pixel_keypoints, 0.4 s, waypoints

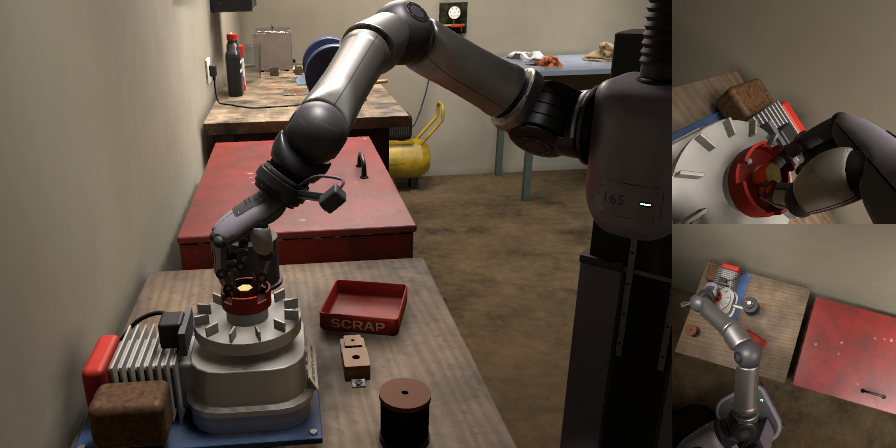R -109 75 785, 2 93 36, -97 11 -22, 5, tips 11 27 105, 15 51 105, 6 38 59, -8 35 51. Base. Camera 502, -3 -94 -35

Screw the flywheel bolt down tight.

R400449500421589501396594499t503495499i497505499m500500500r500500499 B500500500
